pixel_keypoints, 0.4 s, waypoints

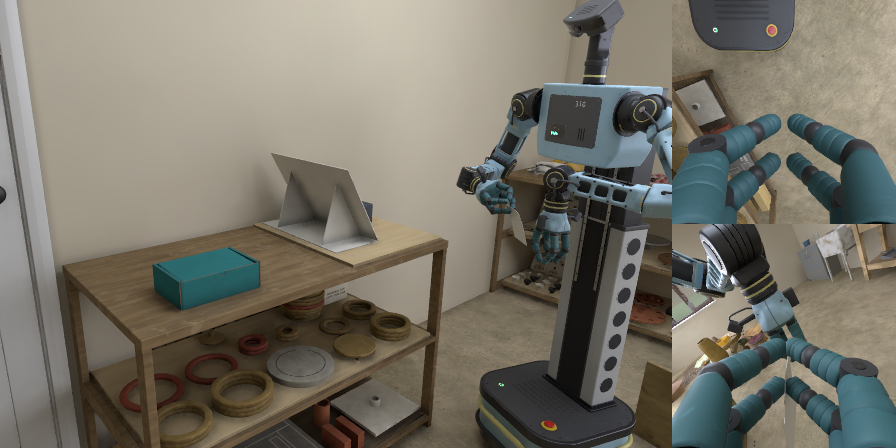R 514 -58 1525, 32 42 -85, -86 50 -8, 0, tips 19 -5 130, 19 8 130, -19 8 131, -19 -5 131. L 579 93 1400, -2 96 28, 36 27 -89, 4, tips 19 10 131, 19 -10 131, -19 -10 131, -19 10 131. Base. Camera 565, 2 -96 -28

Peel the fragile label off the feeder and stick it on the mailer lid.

R647448500674466500666473500t500503499i500496498m500495498r500505498 L715486500713552497705546503t500501500i500500500m500499500r500500500 B502502498
